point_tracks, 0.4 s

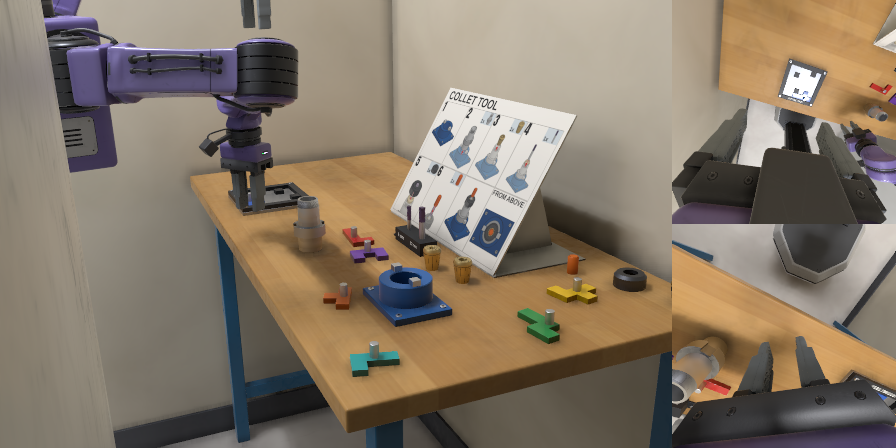R -172 -42 1386, 4 94 33, -84 -14 52, 32. L -186 -471 1617, 4 95 32, 45 27 -85, 94. Base. Camera 1333, -4 -95 -32
0: (244.1, 143.4, 1.346)
1: (259.4, 203.7, 1.372)
2: (239.3, 200.4, 1.399)
10: (251.5, -32.2, 1.579)
11: (264.4, 22.7, 1.569)
12: (247.5, 21.8, 1.666)
base: (0.000, 0.000, 0.000)

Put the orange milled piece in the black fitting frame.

0: (264.1, 158.7, 1.219)
1: (281.1, 224.6, 1.245)
2: (257.2, 221.4, 1.269)
10: (251.5, -32.2, 1.579)
11: (264.4, 22.7, 1.569)
12: (247.5, 21.7, 1.666)
